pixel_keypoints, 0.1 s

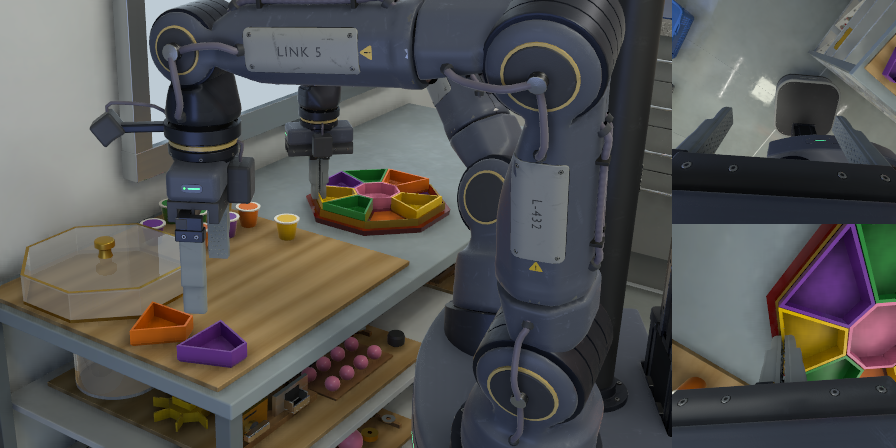R -30 -57 1842, -1 92 39, 98 -6 17, 2. L -123 45 1015, -1 92 39, 7 -39 92, 110. Base. Camera 705, 2 -92 -39

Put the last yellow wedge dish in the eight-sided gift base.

R482352500472451499491450501 L368393500384528500359615500 B500500500
